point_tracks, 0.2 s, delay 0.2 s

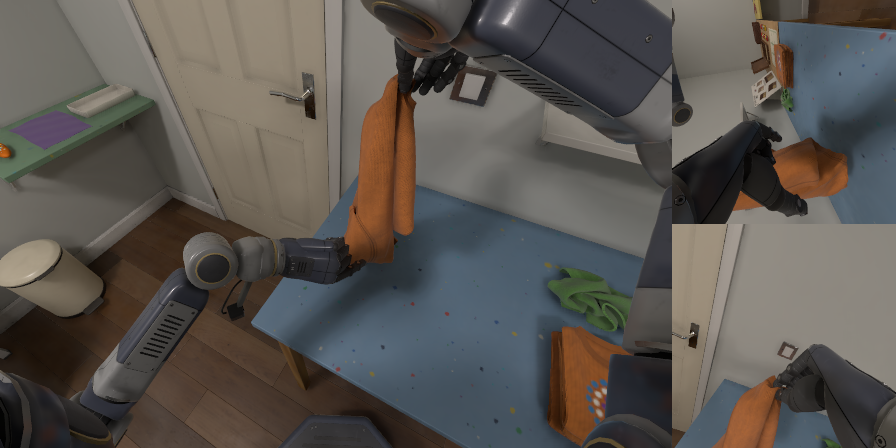R 96 -197 390, -3 26 96, 53 -81 24, 0, tips 13 41 125, 23 52 126, 3 47 125, -12 47 122, -28 49 109. L 0 57 564, 40 -23 89, -89 -35 30, 64, tips 15 6 124, 15 -102 125, 6 -43 74, -10 -40 66, -22 -39 60. Base. Camera 1459, 0 -64 -77
0: (439.5, -16.4, 0.275)
1: (402.5, 83.0, 0.388)
2: (409.5, 72.7, 0.393)
3: (0.013, 0.041, 0.125)
4: (0.023, 0.052, 0.126)
5: (0.003, 0.047, 0.125)
6: (-0.012, 0.047, 0.122)
7: (-0.028, 0.049, 0.109)
10: (305.0, 276.0, 0.457)
11: (316.4, 244.0, 0.576)
12: (354.2, 260.2, 0.551)
13: (0.015, 0.006, 0.124)
14: (0.015, -0.102, 0.125)
15: (0.006, -0.043, 0.074)
16: (-0.010, -0.040, 0.066)
17: (-0.022, -0.039, 0.060)
base: (0.000, 0.000, 0.000)

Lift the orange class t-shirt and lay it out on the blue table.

0: (439.5, -16.5, 0.275)
1: (402.5, 82.9, 0.388)
2: (409.5, 72.7, 0.393)
3: (0.020, 0.079, 0.104)
4: (0.018, 0.029, 0.116)
5: (0.005, 0.038, 0.120)
7: (-0.028, 0.050, 0.109)
10: (316.5, 269.1, 0.487)
11: (332.0, 242.7, 0.601)
12: (353.4, 251.8, 0.587)
13: (0.016, -0.022, 0.127)
14: (0.016, -0.073, 0.128)
15: (0.006, -0.044, 0.071)
16: (-0.010, -0.040, 0.063)
17: (-0.021, -0.039, 0.057)
